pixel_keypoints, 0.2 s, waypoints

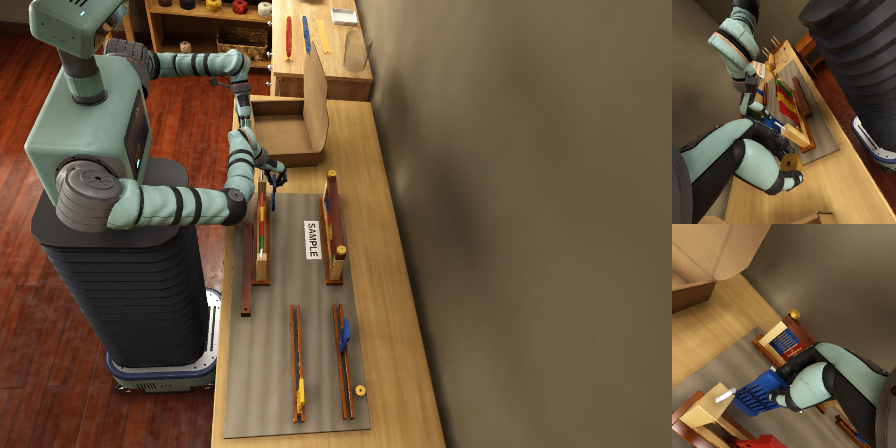R -197 -135 1459, -14 61 78, 99 3 15, 5, tips 12 30 105, 21 46 106, 5 48 105. L -310 -320 1511, -15 61 78, -43 -75 51, 20, tips 13 -22 104, 20 -54 105, 6 -55 105. Base. Camera 2058, 14 -61 -78

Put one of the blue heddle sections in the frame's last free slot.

R436394500431435500436436499t502518493i498491497m500493497 L406311500406352498408359503t501485496i499507498m500507497 B500500500
